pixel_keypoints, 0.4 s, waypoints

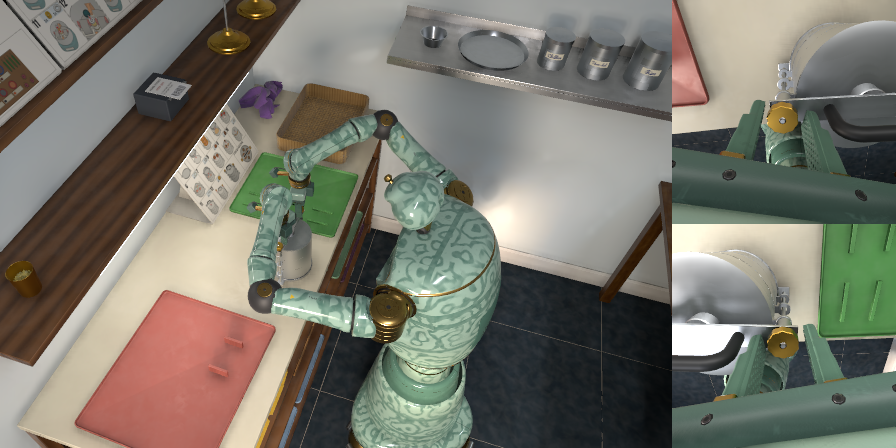R -118 -50 1844, -3 66 75, 12 -74 66, 38. L -176 66 1739, -4 66 75, 61 -57 54, 38. Base. Camera 1556, 4 -66 -75

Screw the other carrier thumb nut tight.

R463429489462477490465458490 L441483488 B500500500
